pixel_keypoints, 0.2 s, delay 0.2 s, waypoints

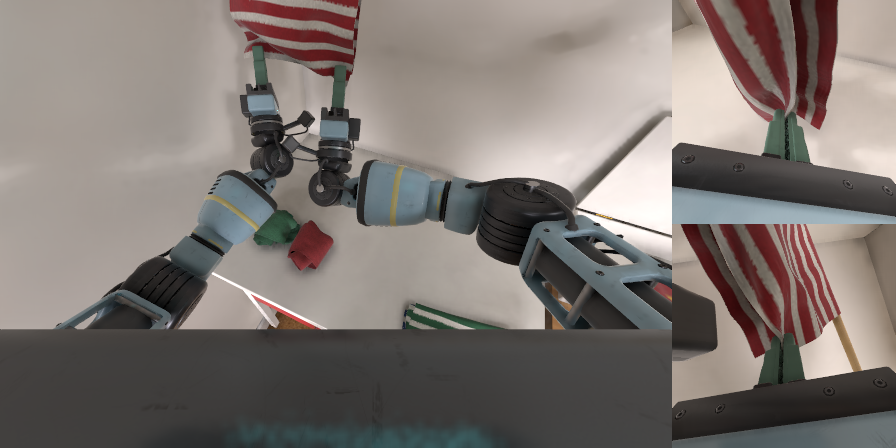R 8 -274 475, 8 -99 -15, -7 15 -99, 2. L -152 -334 513, -9 -99 -14, -10 -13 99, 2. Base. Head 0 55. Camera 737, 0 -57 -82

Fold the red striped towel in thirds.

R503372416510265404510259412 L431334423422234411421227419 B500500500 E500499
